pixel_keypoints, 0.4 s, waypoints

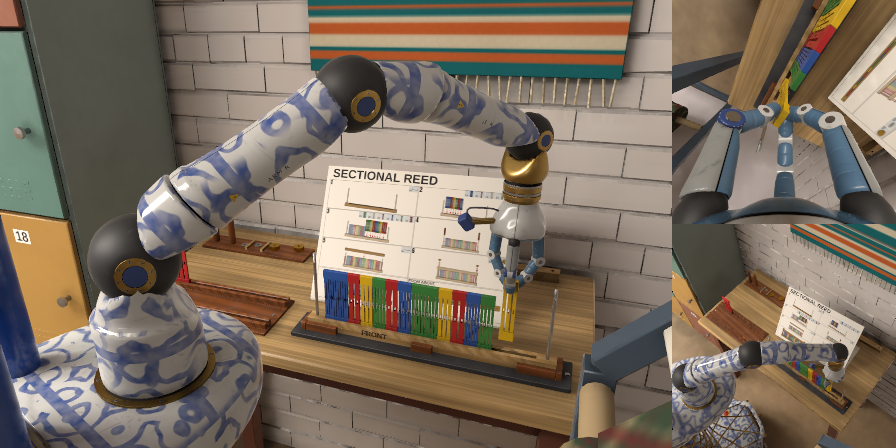R 298 100 992, 0 94 35, 38 -32 87, 3, tips 0 -12 146, 5 6 144, -6 6 144. Base. Camera 664, -3 -92 -39

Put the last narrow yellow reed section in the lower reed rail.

R679499506671602504673591508t500518490i484488487m515487488
